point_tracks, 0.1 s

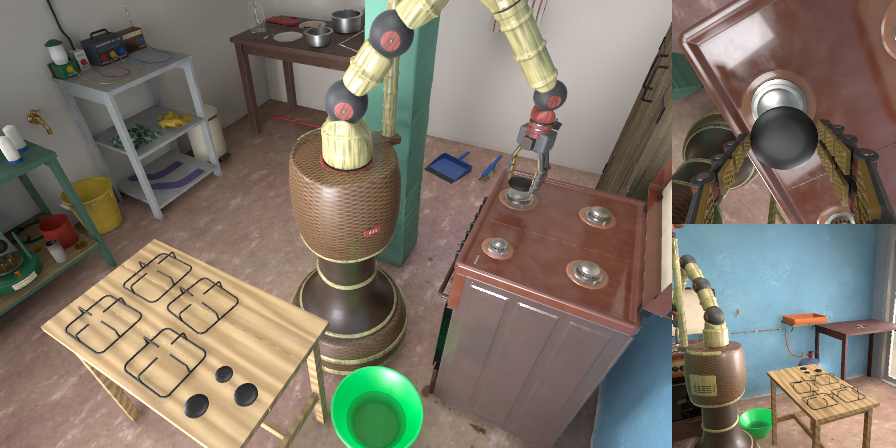R 588 -139 1295, 3 75 66, 57 52 -63, 79. Base. Camera 1658, -4 -75 -66
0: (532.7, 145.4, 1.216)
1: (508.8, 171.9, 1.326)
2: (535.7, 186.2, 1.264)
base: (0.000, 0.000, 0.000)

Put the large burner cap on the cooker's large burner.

0: (531.8, 150.9, 1.249)
1: (509.5, 176.7, 1.358)
2: (534.5, 190.1, 1.298)
